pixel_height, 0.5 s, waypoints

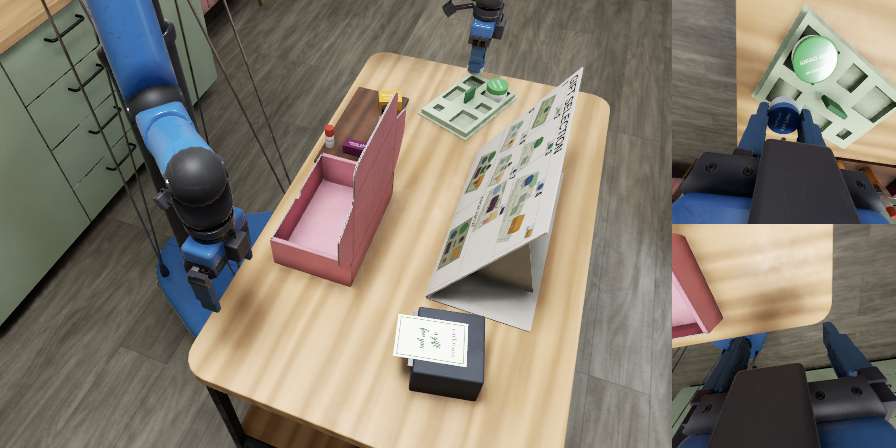R -186 714 483, 0 100 0, -37 0 -93, 94. L 329 802 1170, -1 100 0, -37 0 -93, 39. Base. Camera 880, -2 77 63, 100 2 0

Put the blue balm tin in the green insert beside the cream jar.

R226276166 L475070051500500499491 B500500500
